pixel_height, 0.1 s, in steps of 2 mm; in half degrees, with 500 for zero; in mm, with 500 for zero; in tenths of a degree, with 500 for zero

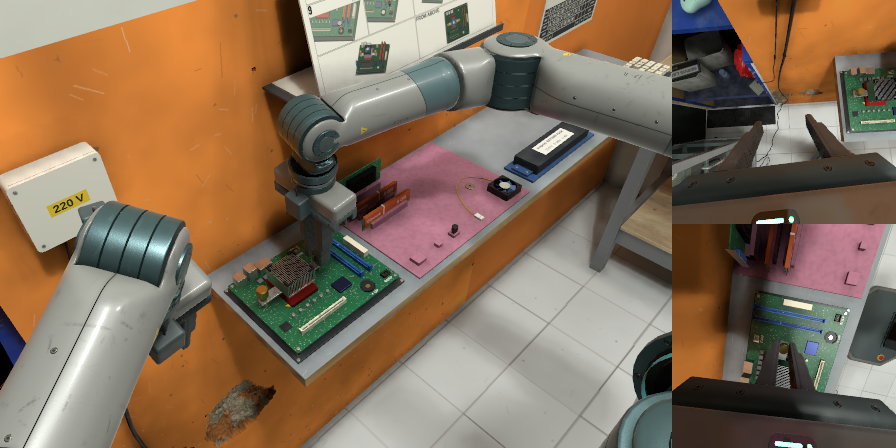R -45 625 633, -2 99 11, 72 9 -69, 17. L -230 525 356, -27 93 26, 68 -1 74, 79. Base. Camera 1533, -2 66 75, 100 2 0

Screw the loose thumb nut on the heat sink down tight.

R317251454502468497510 L148360504 B500500500
